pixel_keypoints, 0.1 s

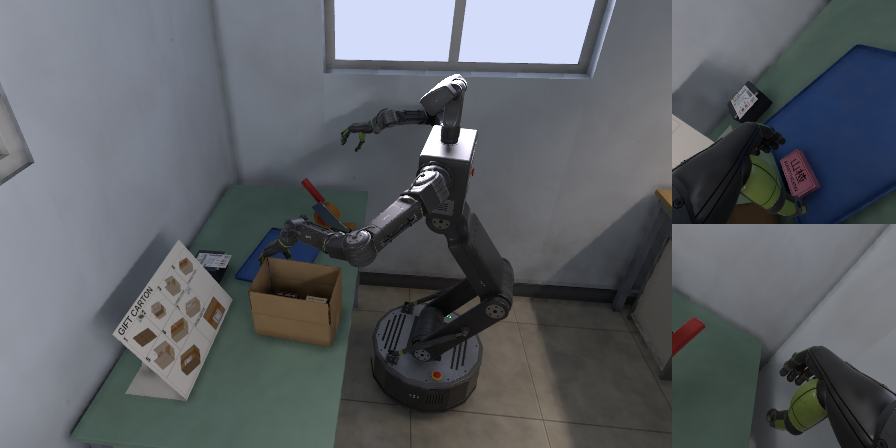R 64 -354 2068, -34 70 62, -88 -47 5, 50, tips 15 14 125, 21 80 126, 4 79 125, -12 80 122, -27 81 110. L -213 155 1724, 9 84 54, 93 13 -36, 84, tips 15 3 125, 21 -97 125, 4 -96 126, -13 -97 121, -27 -94 107. Base. Camera 1177, -1 -82 -57

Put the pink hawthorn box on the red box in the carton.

R523348500521388500505375500t500500500i500500500m500501500r500500500 L439527507457569505431561508t500501500i500499500m500499500r500499500l499496498 B500500500
